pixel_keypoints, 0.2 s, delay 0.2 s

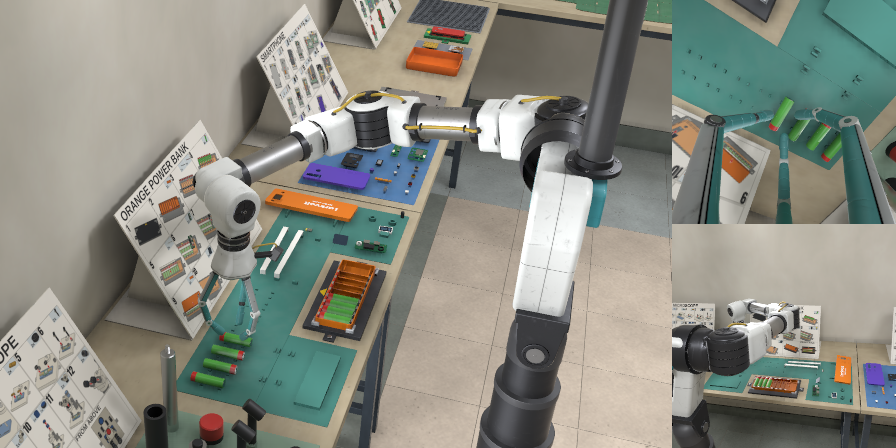R -199 204 1829, -5 83 55, -27 52 -81, 37, tips 0 -25 200, 22 13 200, -22 12 199. Base. Camera 1227, 6 -83 -55

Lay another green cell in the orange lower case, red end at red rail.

R399586504403645505393674502t500500499i500500500m500500500 B500500500
